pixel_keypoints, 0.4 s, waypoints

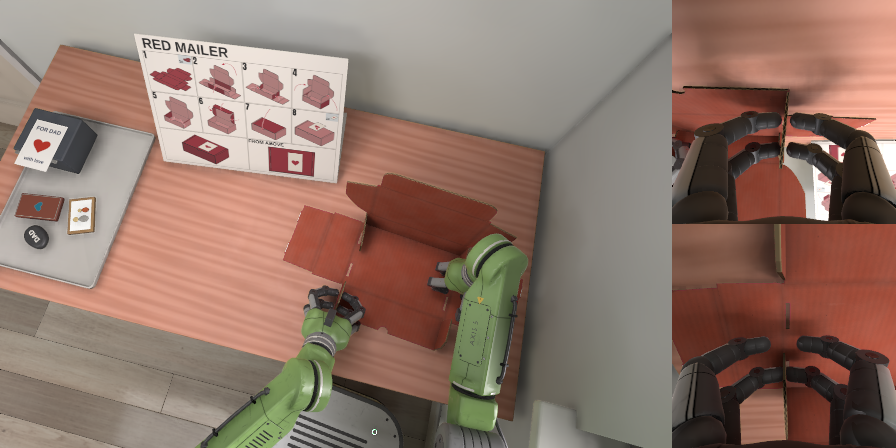R 259 135 959, -1 29 96, -95 -31 9, 25, tips 18 -20 131, 18 21 131, -18 8 130, -18 -7 130. L 6 159 941, 23 -41 88, -94 -32 9, 8, tips 18 13 131, 18 -10 131, -18 -11 131, -18 11 131. Base. Camera 981, 1 -29 -96

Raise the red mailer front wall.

R634577503626595503608587502t500500500i500500500m500491496r500508495 L484674520497605500506610500t500495500i500505500m500503500r500497500 B500500500
